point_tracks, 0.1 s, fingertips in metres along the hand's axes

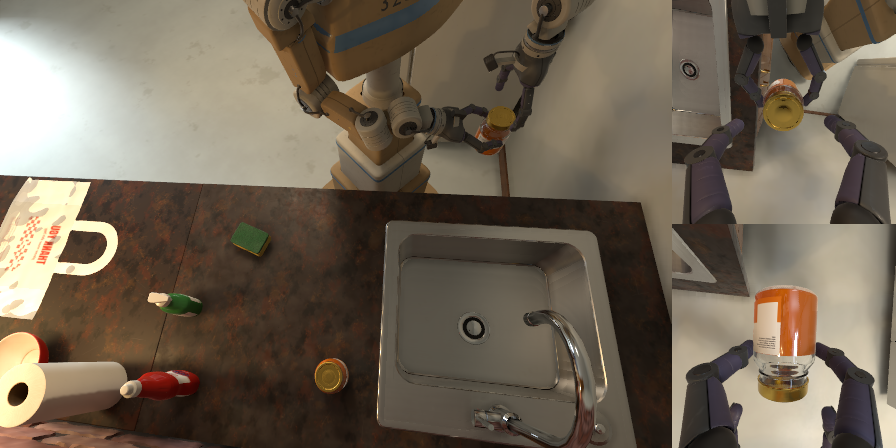R 376 -227 803, 96 3 29, -9 -92 39, 63, tips 0 -40 145, 0 40 146. L 374 -260 728, 10 37 92, -9 -92 38, 95, tips 0 56 146, 0 -56 147. Camera 879, -10 -37 -92
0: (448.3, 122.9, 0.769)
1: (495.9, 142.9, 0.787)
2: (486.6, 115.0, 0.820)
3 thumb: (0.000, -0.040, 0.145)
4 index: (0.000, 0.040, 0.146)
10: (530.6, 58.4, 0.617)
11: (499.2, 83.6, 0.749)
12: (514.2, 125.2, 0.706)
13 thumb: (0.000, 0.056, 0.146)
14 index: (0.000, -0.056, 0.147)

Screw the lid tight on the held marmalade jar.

0: (448.4, 122.7, 0.768)
1: (495.1, 140.1, 0.790)
2: (487.5, 117.2, 0.816)
3 thumb: (0.000, -0.006, 0.136)
4 index: (0.000, -0.008, 0.128)
10: (525.7, 67.6, 0.636)
11: (496.8, 93.0, 0.766)
12: (509.5, 129.0, 0.728)
13 thumb: (0.000, 0.052, 0.146)
14 index: (0.000, -0.044, 0.147)
